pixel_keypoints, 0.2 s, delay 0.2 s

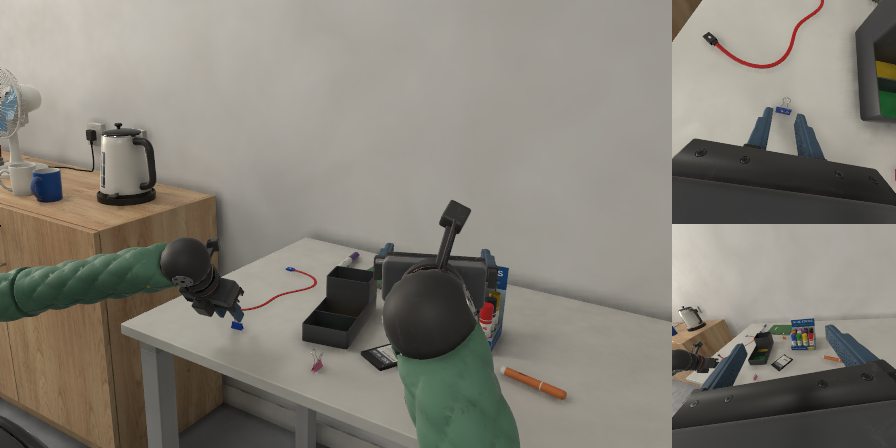R 128 41 777, 19 -22 96, 98 6 -18, 110. L -218 183 1258, 24 56 80, 91 15 -38, 31. Base. Camera 1339, 3 -95 -30

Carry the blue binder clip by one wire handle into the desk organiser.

R595591500548541500651551500 L373596510407640510386632510 B500500500
